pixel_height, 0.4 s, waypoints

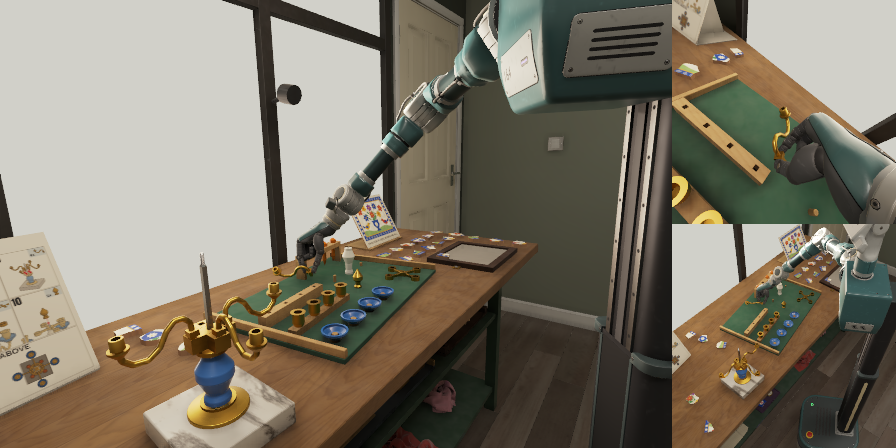R -88 317 997, -6 95 -29, -96 3 28, 1, tips 13 36 124, 16 59 125, 7 45 63, -10 43 56, -22 41 51. Base. Camera 399, -1 19 98, 100 4 0

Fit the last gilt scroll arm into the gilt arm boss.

R310267087470515509499t503516495i503485494m500500500r500500500l500500500 B500500500
